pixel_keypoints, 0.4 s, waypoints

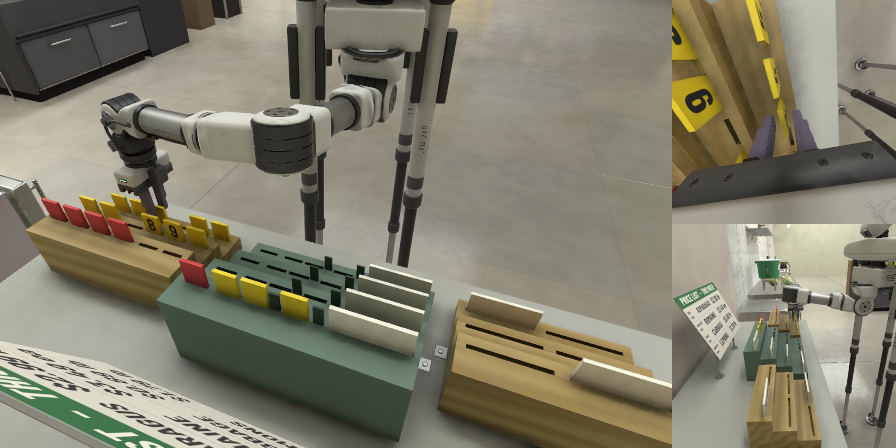R -404 -37 894, -2 77 64, 35 -59 72, 25. Base. Camera 623, 1 -77 -64

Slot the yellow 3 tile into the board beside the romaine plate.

R307409505316485504329469504 B500500500
